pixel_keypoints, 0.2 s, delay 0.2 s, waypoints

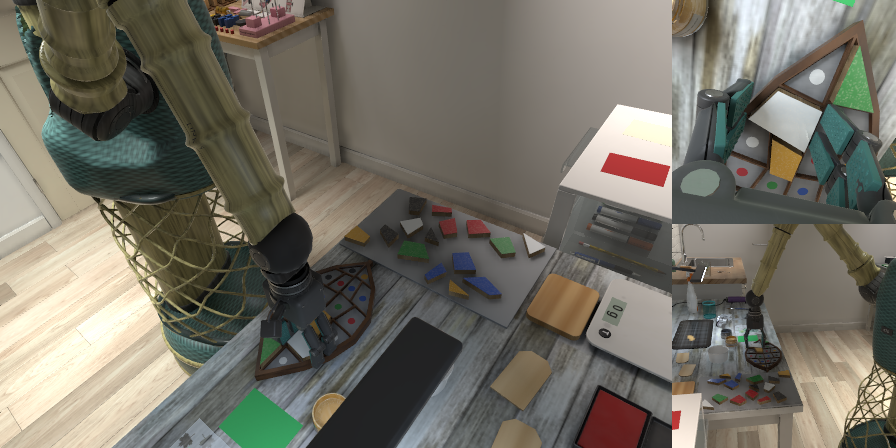R -51 197 747, 10 75 65, -76 -36 54, 67. Camera 668, -10 -75 -65

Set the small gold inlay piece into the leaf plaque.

R457597492489687491449647495
